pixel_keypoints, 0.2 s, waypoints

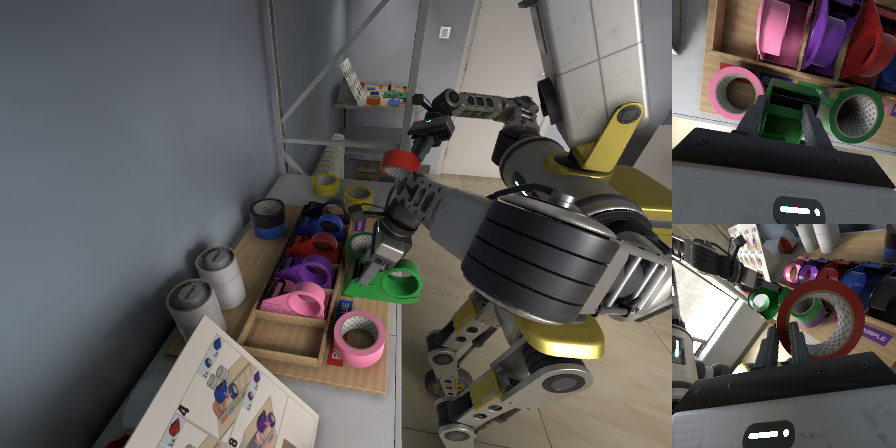R 214 -179 800, -49 81 -32, -65 -9 75, 17. L 63 96 642, -38 71 59, 17 -58 80, 49. Base. Camera 605, 1 -80 -59

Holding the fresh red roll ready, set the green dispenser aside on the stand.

R596351500582397507576398492 L548515550524558532521582559 B500500500
